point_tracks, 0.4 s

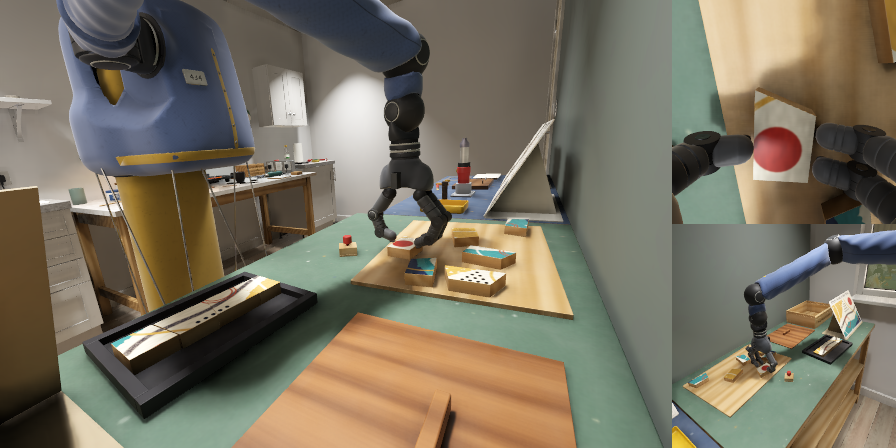R 151 39 656, 8 96 25, 79 10 -61, 48, tips 0 -36 159, 15 34 160, -15 35 160. Camera 242, -7 -97 -25
0: (404.5, 185.2, 0.625)
1: (391.2, 239.1, 0.676)
2: (420.8, 243.3, 0.635)
3: (0.000, -0.036, 0.159)
4: (0.015, 0.034, 0.160)
5: (-0.015, 0.035, 0.160)

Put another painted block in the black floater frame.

0: (404.1, 185.9, 0.627)
1: (392.5, 239.9, 0.675)
2: (418.9, 243.6, 0.638)
3: (0.000, -0.032, 0.159)
4: (0.015, 0.029, 0.160)
5: (-0.015, 0.030, 0.161)
